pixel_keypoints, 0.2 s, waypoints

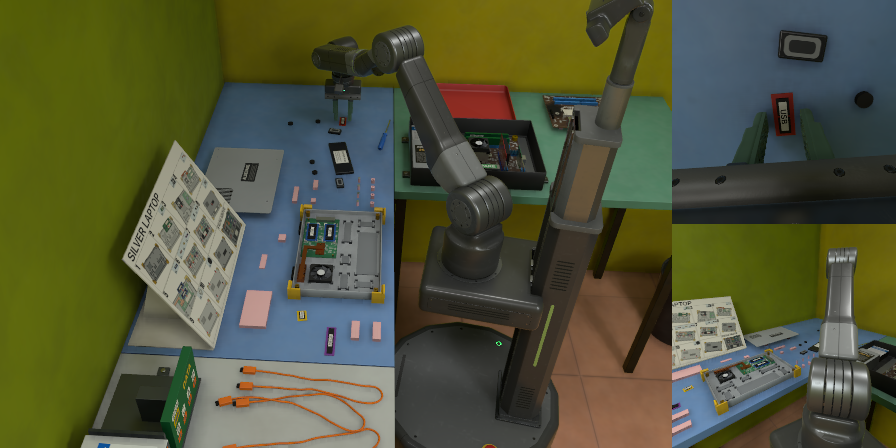R 22 -342 2153, 0 76 65, -100 -4 5, 32. Base. Camera 1151, 0 -76 -65

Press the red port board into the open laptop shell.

R506292503514342503498341502 B500500500
